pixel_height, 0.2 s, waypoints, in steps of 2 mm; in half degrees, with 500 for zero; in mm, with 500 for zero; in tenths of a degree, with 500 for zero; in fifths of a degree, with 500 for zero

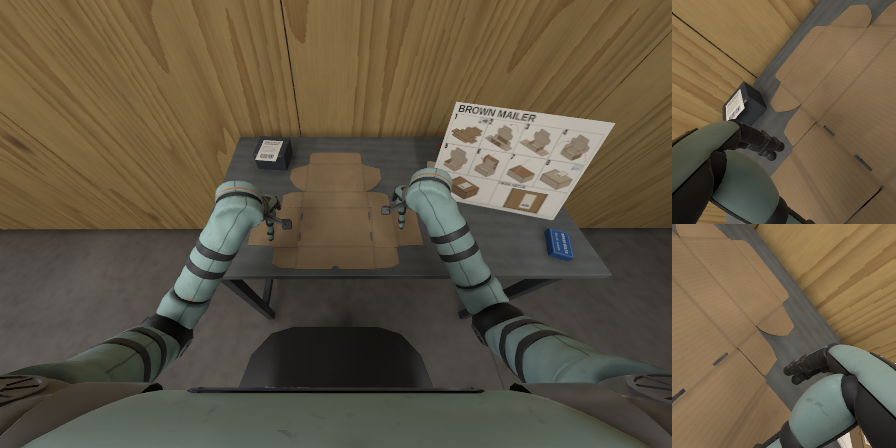R 176 507 379, 5 100 -5, 0 5 100, 81, tips 13 -10 103, 18 89 104, 3 90 105. L -164 492 335, -4 100 -4, 0 -4 -100, 81, tips 13 10 103, 18 -89 104, 3 -90 105. Base. Head 0 53. Camera 1425, 0 83 55, 100 0 0

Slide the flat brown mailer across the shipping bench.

R399204434498499496500t500500500i500500500 L271209444497500506500 B500500500 E500501
